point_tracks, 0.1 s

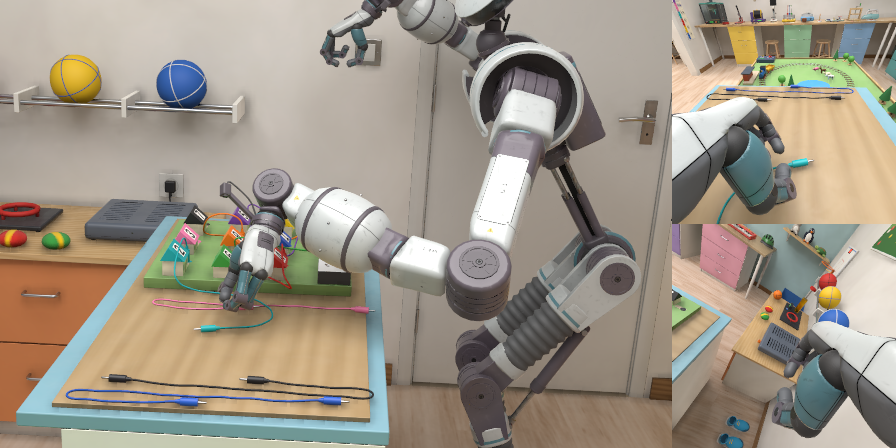R 21 -453 2547, -4 96 28, -100 -7 7, 8, tips 24 39 134, 26 79 135, 9 55 93. L -210 157 1677, -50 86 10, -32 -29 90, 7, tips 24 -38 133, 27 -78 135, 9 -54 93. Base. Camera 688, 5 -96 -28
0: (344.0, 23.5, 2.514)
1: (346.9, 66.3, 2.546)
2: (337.4, 65.8, 2.548)
3: (0.024, 0.039, 0.134)
4: (0.026, 0.079, 0.135)
5: (0.009, 0.055, 0.093)
10: (255.3, 251.5, 1.665)
11: (222.9, 303.0, 1.689)
12: (225.9, 308.4, 1.664)
13: (0.024, -0.038, 0.133)
14: (0.027, -0.078, 0.135)
15: (0.009, -0.054, 0.093)
base: (0.000, 0.000, 0.000)

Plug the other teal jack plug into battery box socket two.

0: (344.0, 23.6, 2.514)
1: (346.9, 66.3, 2.546)
2: (337.3, 65.8, 2.548)
3: (0.024, 0.038, 0.133)
4: (0.026, 0.078, 0.136)
5: (0.009, 0.054, 0.093)
10: (255.2, 261.2, 1.669)
11: (223.0, 312.6, 1.693)
12: (226.0, 318.1, 1.669)
13: (0.024, -0.039, 0.133)
14: (0.027, -0.079, 0.135)
15: (0.008, -0.054, 0.093)
